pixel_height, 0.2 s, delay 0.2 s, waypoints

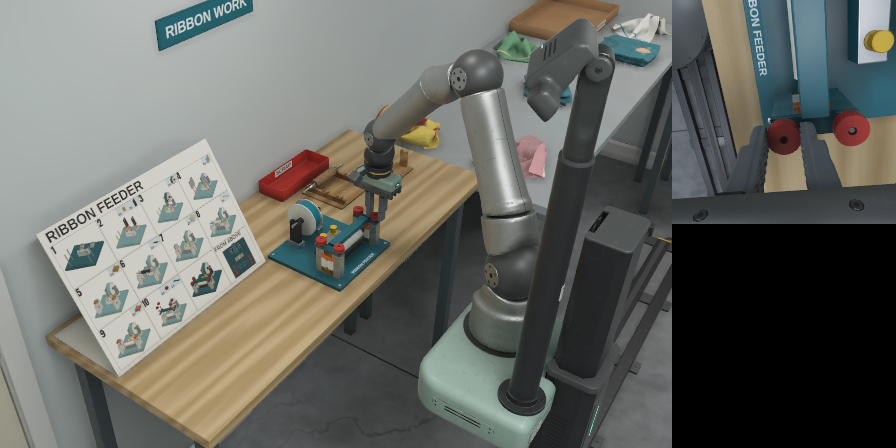R 112 1064 1538, 0 100 0, -80 0 60, 24. Base. Camera 1174, 1 58 81, 100 -1 0

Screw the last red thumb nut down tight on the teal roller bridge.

R375212110499558500493 B500500500
